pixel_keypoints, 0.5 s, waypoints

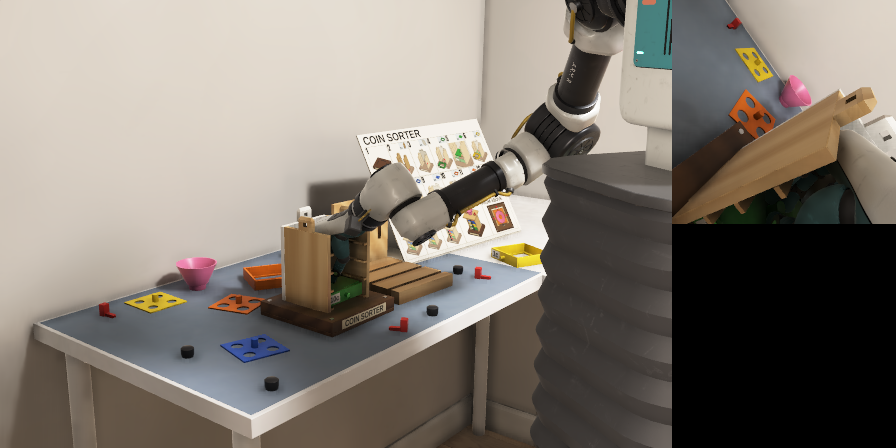R -17 90 1467, -5 87 50, -88 -27 39, 4, tips 14 36 124, 24 55 125, 6 57 126, -10 41 60, -21 40 54. Base. Camera 516, -1 -97 -24

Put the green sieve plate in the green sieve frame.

R493489501495580500485576499t501505499i499498499m500498499r500500500l501500501 B500500500
